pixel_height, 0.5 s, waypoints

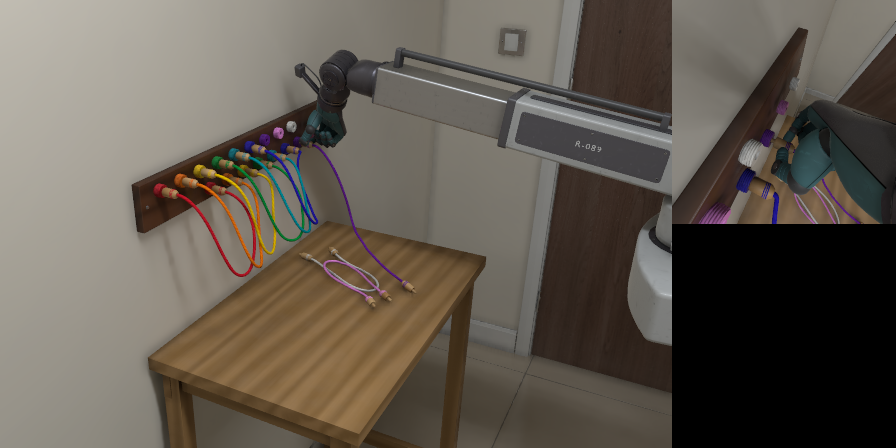R -63 516 1554, -54 84 -8, 40 34 85, 0, tips 18 36 105, 19 58 103, 7 32 70, -8 28 63, -18 31 56. Base. Camera 784, 0 42 91, 100 -1 0

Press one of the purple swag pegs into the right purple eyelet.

R301147268500500500500t506530472i507473475m500500500r500500499l501500500 B500500500
